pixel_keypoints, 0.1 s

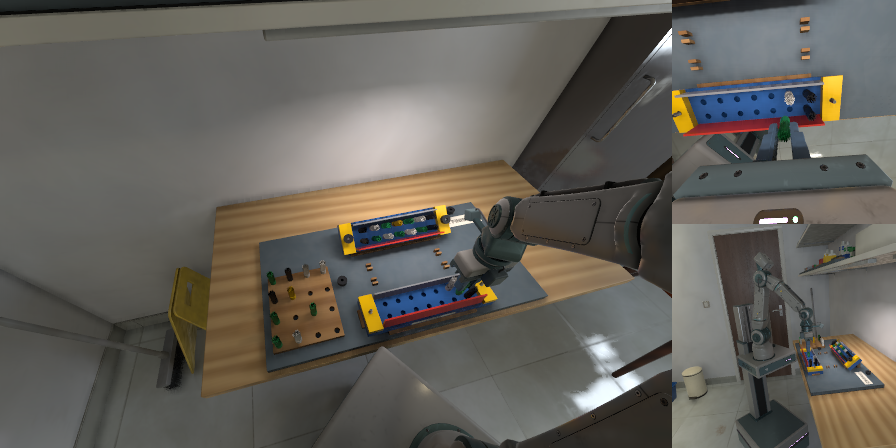R 297 138 578, 0 64 77, 97 -18 15, 16. Base. Head 40 50. Camera 671, 0 -64 -77

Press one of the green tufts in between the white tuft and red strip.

R653548522625591522633588517 B500500500
